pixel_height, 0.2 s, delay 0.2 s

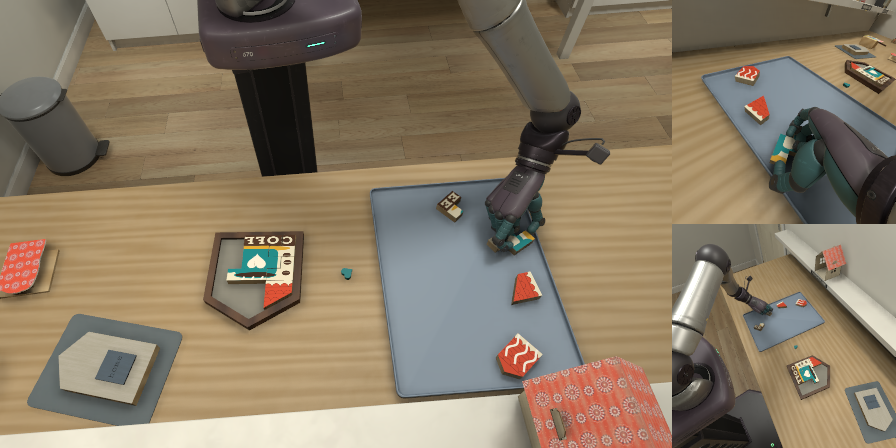R 309 734 441, 24 91 -35, -83 0 -56, 26, tips 16 18 107, 17 75 108, 6 44 72, -10 40 64, -21 39 58. Base. Camera 750, -3 83 55, 100 4 0

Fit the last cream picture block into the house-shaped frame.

R516230053499498500485t500508498i501492497m500500496r500500496l501501497 B500500500
